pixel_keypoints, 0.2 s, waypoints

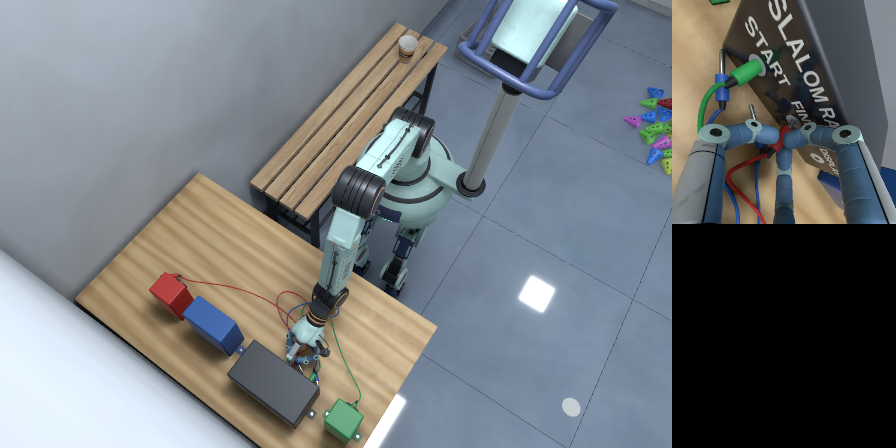R -125 392 1489, -45 82 35, -89 -39 -24, 9, tips 0 -15 132, 7 4 129, -12 7 132. Base. Camera 1551, 2 -46 -89

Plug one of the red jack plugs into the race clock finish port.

R473656499457704498451702499t500510492i493496495m512489489 B500500500
